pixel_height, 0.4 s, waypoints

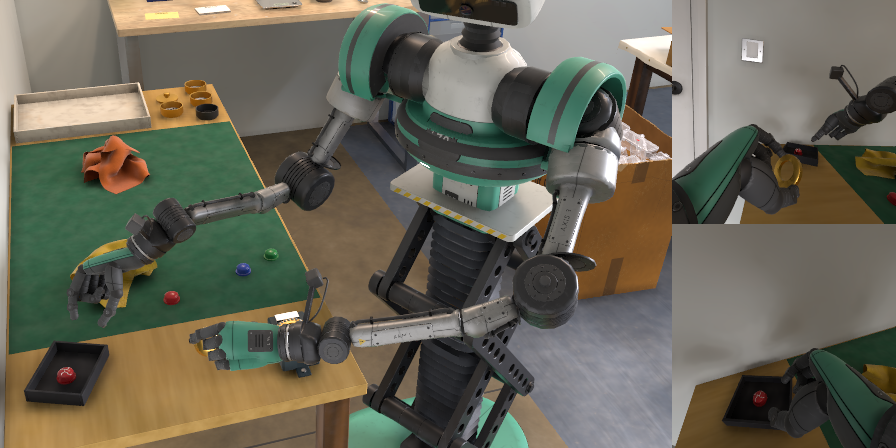R -410 885 1099, -21 77 -60, -95 -2 30, 24, tips 15 20 124, 15 74 125, 7 44 73, -10 39 63, -21 39 57. L -190 876 1030, -66 57 49, 75 46 48, 26, tips 14 -19 124, 14 -75 125, 6 -45 62, -10 -43 56, -22 -42 51. Base. Camera 983, 1 53 85, 100 -2 0

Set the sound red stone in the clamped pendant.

R155268102479528507501t500500500i500500500m500500502r500501503l500501502 L209339106500500500485t501481496i502519496m500500500r500501500l501501501 B500500500
